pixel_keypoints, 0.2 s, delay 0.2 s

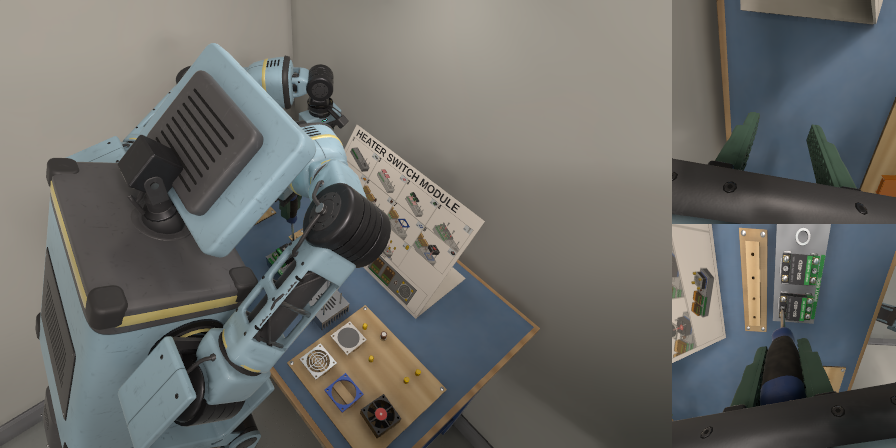R -105 -36 1029, -9 61 79, -56 63 -55, 29. L -47 -230 1301, -3 64 76, -85 38 -36, 51. Base. Camera 973, 4 -64 -76

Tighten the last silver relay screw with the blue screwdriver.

R454418500452470489454479503 L483331500 B500500500
